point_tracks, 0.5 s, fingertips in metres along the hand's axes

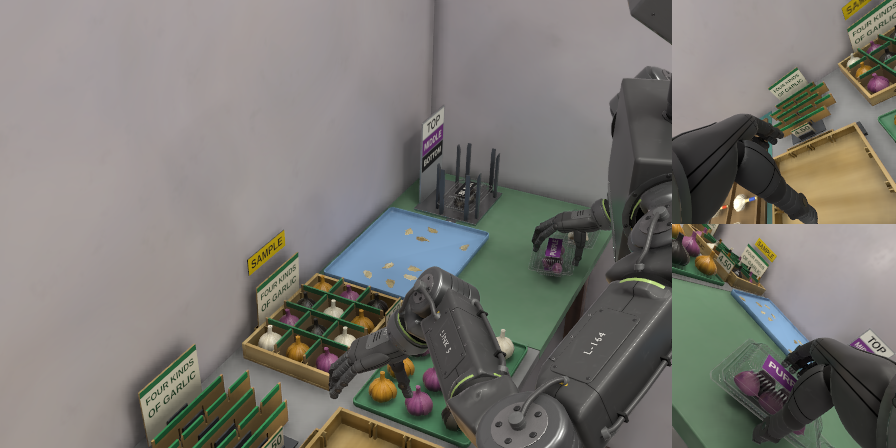R 454 61 1789, -25 78 57, -92 -37 10, 72, tips 13 -5 104, 18 79 105, 3 80 105, -11 79 102, -23 75 92. L 52 233 1230, 3 86 52, 98 9 -20, 81, tips 13 10 103, 18 -89 104, 3 -90 105, -11 -90 102, -24 -88 86. Base. Camera 1033, -3 -86 -52
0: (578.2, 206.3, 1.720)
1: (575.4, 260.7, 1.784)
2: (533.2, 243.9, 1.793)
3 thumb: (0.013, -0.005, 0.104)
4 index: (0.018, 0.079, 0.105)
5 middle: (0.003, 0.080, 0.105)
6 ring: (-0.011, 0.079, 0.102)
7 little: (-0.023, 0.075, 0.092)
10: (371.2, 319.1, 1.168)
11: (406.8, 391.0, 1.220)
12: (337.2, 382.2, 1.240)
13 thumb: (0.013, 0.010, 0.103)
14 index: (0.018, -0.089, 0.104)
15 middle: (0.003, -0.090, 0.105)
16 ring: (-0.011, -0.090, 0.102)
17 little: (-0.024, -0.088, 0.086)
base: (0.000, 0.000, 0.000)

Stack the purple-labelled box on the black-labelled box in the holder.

0: (561.2, 163.2, 1.734)
1: (555.6, 217.3, 1.799)
2: (520.8, 202.9, 1.809)
3 thumb: (0.012, 0.006, 0.106)
4 index: (0.018, 0.071, 0.106)
5 middle: (0.003, 0.076, 0.105)
6 ring: (-0.011, 0.077, 0.102)
7 little: (-0.024, 0.075, 0.092)
10: (371.4, 319.3, 1.167)
11: (407.0, 391.2, 1.219)
12: (337.3, 382.3, 1.239)
